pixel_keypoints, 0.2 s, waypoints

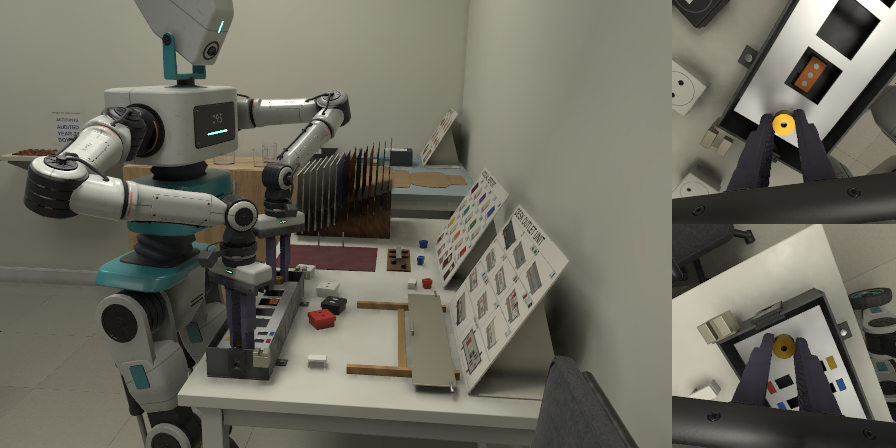R -182 229 1143, -1 97 26, -77 -17 61, 24. L -146 136 1493, -2 96 26, -81 14 -57, 24. Base. Camera 579, 1 -97 -26

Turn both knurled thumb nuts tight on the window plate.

R404589499410678506402674493 L442511500436581502448577498 B500500500
